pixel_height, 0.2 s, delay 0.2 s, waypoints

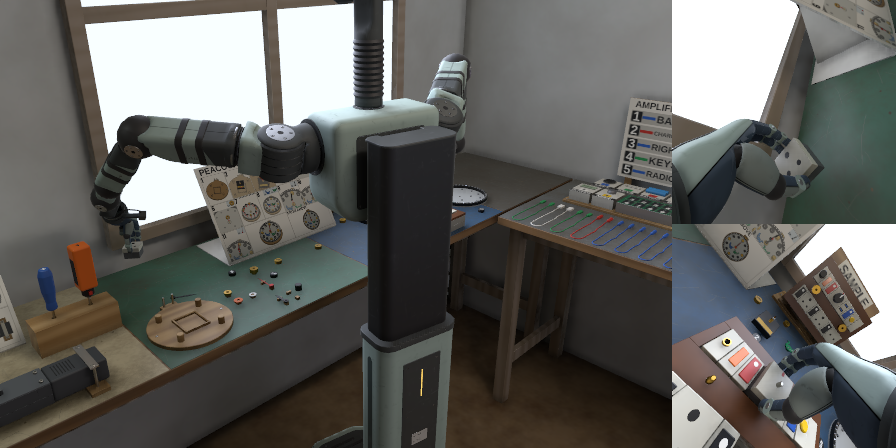R 231 727 1803, 0 100 1, -67 -1 74, 39, tips 13 13 104, 20 65 105, 5 65 105, -8 36 47. L -575 690 1469, 0 100 0, 4 0 -100, 40, tips 13 -12 104, 21 -64 105, 5 -64 105, -8 -36 47. Base. Camera 800, -1 40 92, 100 2 0

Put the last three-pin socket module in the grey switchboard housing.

R410206070500499501485t502525494i499488498m500488497r500498502 L131244110501500499485t502476495i499511498m500511497r500501501 B500501500
